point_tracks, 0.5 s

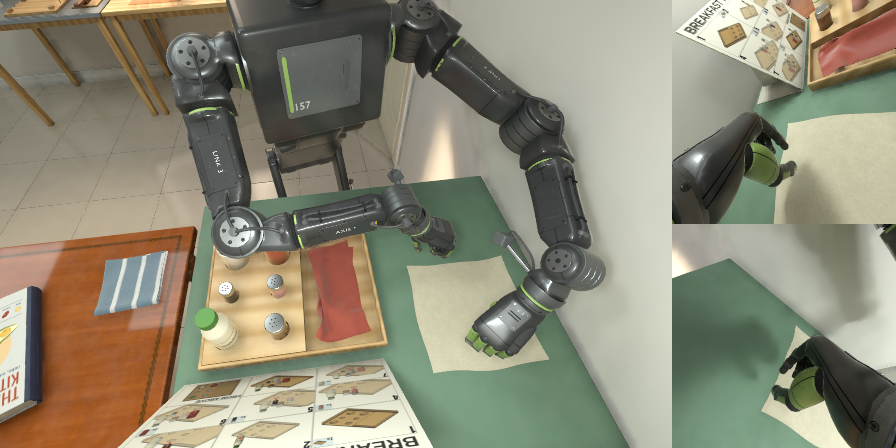R 221 57 738, 0 57 82, 99 -9 6, 10, tips 15 29 124, 15 64 125, 6 43 74, -10 40 66, -21 39 60. L 285 222 612, 3 57 82, 80 -50 32, 10, tips 15 -29 124, 15 -65 126, 7 -44 74, -10 -41 65, -22 -39 59. Base. Camera 1465, -3 -58 -82
0: (439.7, 217.3, 0.640)
1: (419.8, 246.9, 0.737)
2: (431.8, 245.8, 0.739)
3: (0.015, 0.029, 0.124)
4: (0.015, 0.064, 0.125)
5: (0.006, 0.043, 0.074)
6: (-0.010, 0.040, 0.066)
7: (-0.021, 0.039, 0.060)
10: (501.5, 313.6, 0.514)
11: (481.4, 328.8, 0.617)
12: (471.8, 337.9, 0.607)
13: (0.015, -0.029, 0.124)
14: (0.015, -0.065, 0.126)
15: (0.007, -0.044, 0.074)
16: (-0.010, -0.041, 0.065)
17: (-0.022, -0.039, 0.059)
base: (0.000, 0.000, 0.000)

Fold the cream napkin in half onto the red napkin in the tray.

0: (478.9, 237.8, 0.644)
1: (454.3, 264.2, 0.743)
2: (466.5, 263.8, 0.743)
3: (0.015, 0.029, 0.125)
5: (0.006, 0.044, 0.074)
10: (516.5, 323.7, 0.542)
11: (494.4, 335.6, 0.646)
12: (486.3, 345.8, 0.635)
13: (0.015, -0.029, 0.125)
15: (0.007, -0.044, 0.073)
16: (-0.010, -0.041, 0.066)
17: (-0.021, -0.040, 0.059)
